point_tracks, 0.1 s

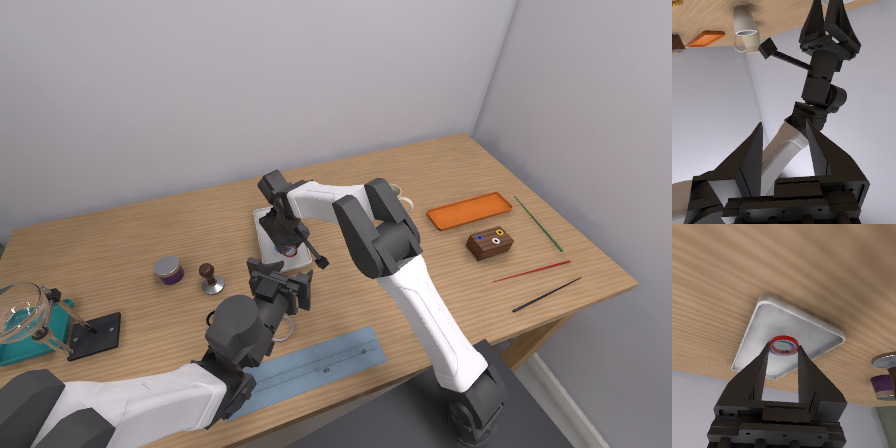R -122 68 902, -26 34 90, -77 49 -41, 39. L -78 91 649, 32 -70 64, -95 -27 18, 58. Camera 747, 0 -69 -73
0: (296.9, 234.1, 0.794)
1: (298.6, 242.6, 0.914)
2: (280.4, 254.0, 0.890)
10: (266.5, 325.6, 0.572)
11: (276.0, 264.3, 0.656)
12: (313.5, 276.2, 0.642)

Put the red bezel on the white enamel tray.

0: (297.0, 234.8, 0.796)
1: (298.5, 243.5, 0.915)
2: (280.9, 254.5, 0.892)
